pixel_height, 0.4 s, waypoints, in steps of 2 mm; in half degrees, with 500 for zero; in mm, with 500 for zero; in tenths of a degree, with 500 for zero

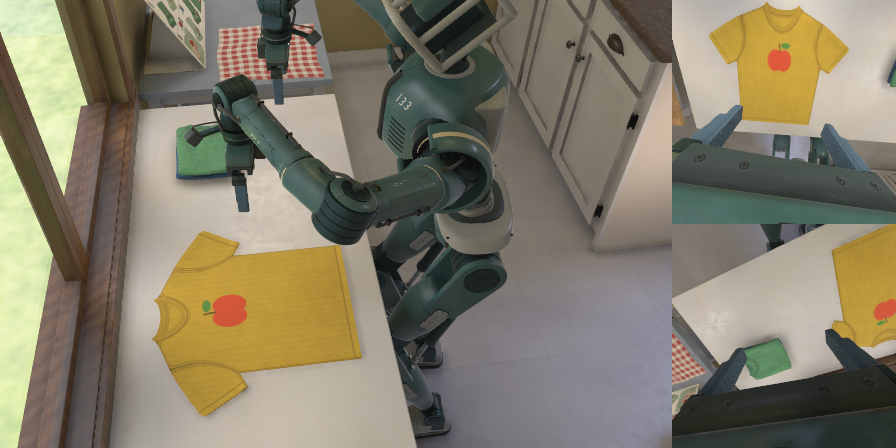R -129 951 1364, 0 100 0, 0 0 -100, 110. L -174 929 998, 0 100 0, 0 0 100, 110. Base. Camera 2053, 0 72 69, 100 0 0

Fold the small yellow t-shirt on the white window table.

R285099538500536500494 L237190551500499501496 B500500500
